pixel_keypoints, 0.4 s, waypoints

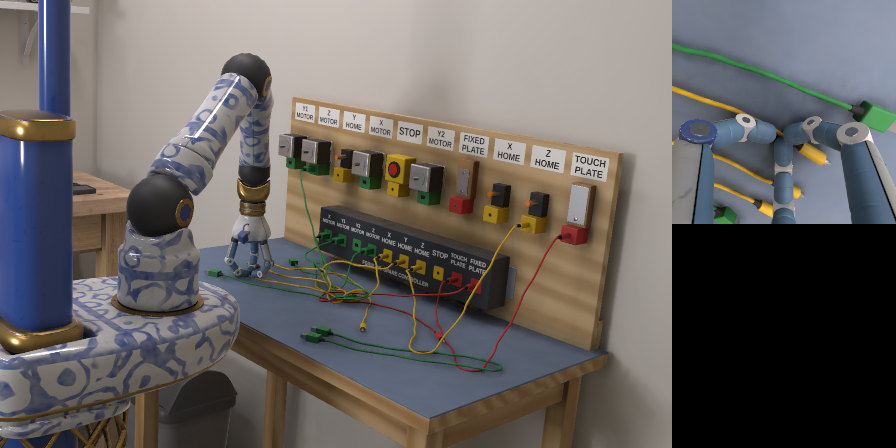R -202 122 1989, -7 97 22, -80 -19 57, 6, tips 0 -17 131, 8 4 134, -6 3 134. Base. Camera 582, 7 -97 -23

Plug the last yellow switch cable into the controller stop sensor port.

R415500500416576501410574499t500506498i489494492m510494492 B500500500
